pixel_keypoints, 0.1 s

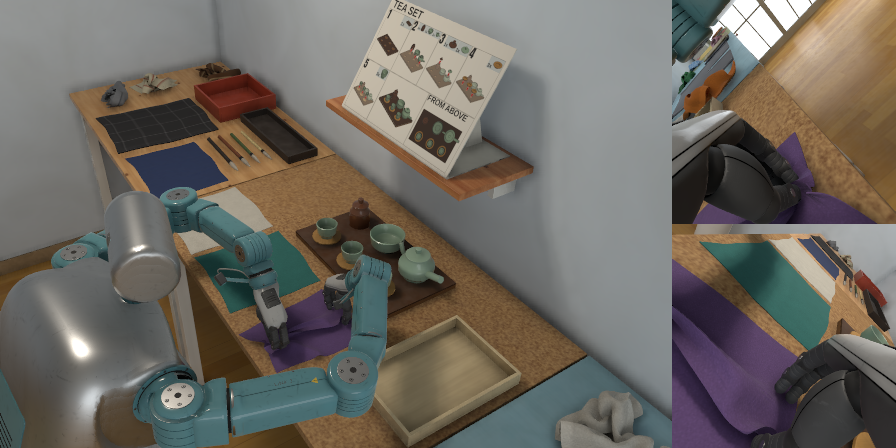R 6 213 1550, -1 80 60, -52 -52 68, 46, tips 15 16 125, 21 77 126, 4 77 125. L -143 270 1464, 1 82 57, -52 -49 70, 0, tips 14 -43 122, 18 -56 125, 4 -54 124. Base. Camera 1098, 1 -81 -59

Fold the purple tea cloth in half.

R502575501509644499493617502t499500500i500500500m500501500 L433617501435671501439679501t503480491i501516493m500505498 B500500500
